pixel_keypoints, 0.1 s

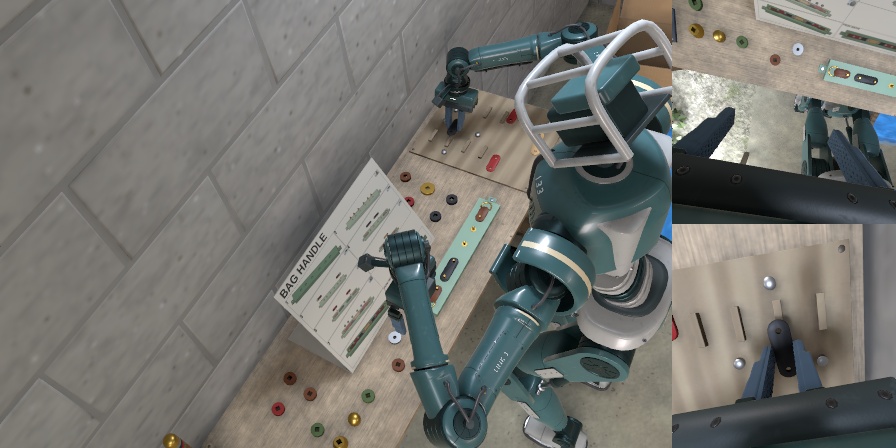R 337 -284 1910, 9 67 74, -87 -31 38, 23. L 158 160 1334, 19 55 81, 53 -75 39, 110. Base. Camera 1493, -19 -55 -81

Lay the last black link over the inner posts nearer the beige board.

R620301485621354489615351484 L572574500 B500500500
